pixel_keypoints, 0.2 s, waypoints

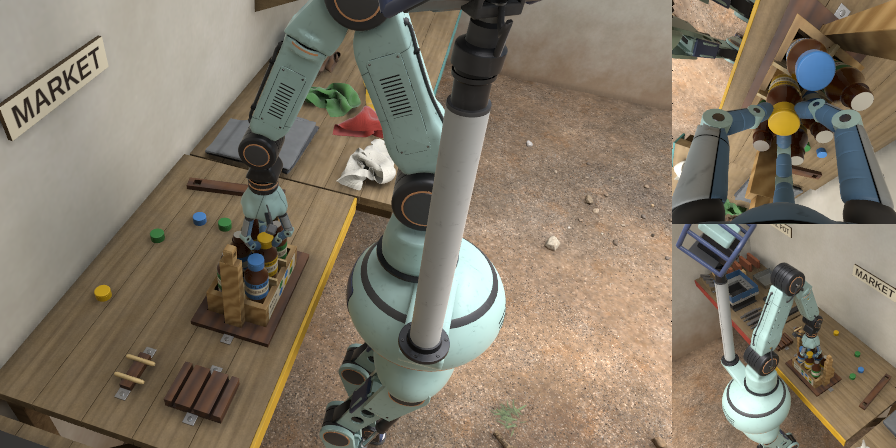R -153 33 1193, -6 72 69, -96 -23 15, 27, tips 0 -21 145, 19 11 145, -19 11 145. Base. Camera 1041, 8 -72 -69

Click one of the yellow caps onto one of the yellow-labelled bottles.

R428464506438529506421522505t500498500i501501500m499501500 B500501500
